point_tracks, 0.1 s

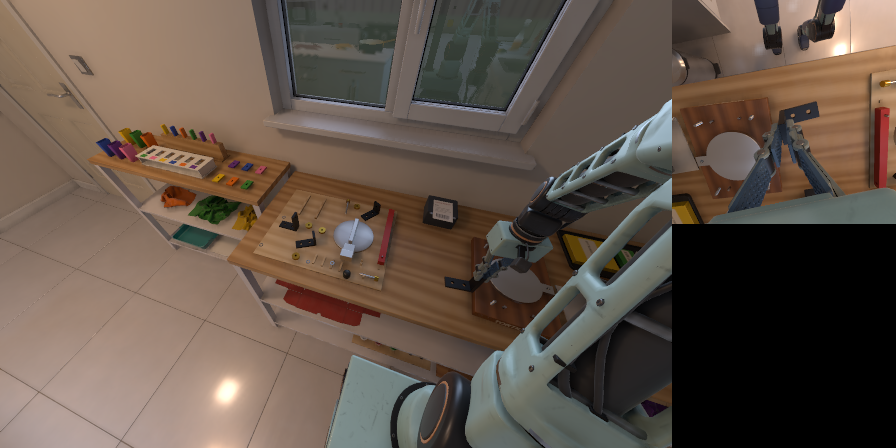R 409 140 622, -1 66 75, -97 -18 15, 9. Base. Camera 730, 0 -66 -75
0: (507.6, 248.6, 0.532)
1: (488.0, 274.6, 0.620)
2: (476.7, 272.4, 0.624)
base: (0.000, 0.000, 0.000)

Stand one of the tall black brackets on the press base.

0: (533.8, 254.8, 0.519)
1: (508.6, 280.2, 0.607)
2: (500.5, 278.3, 0.611)
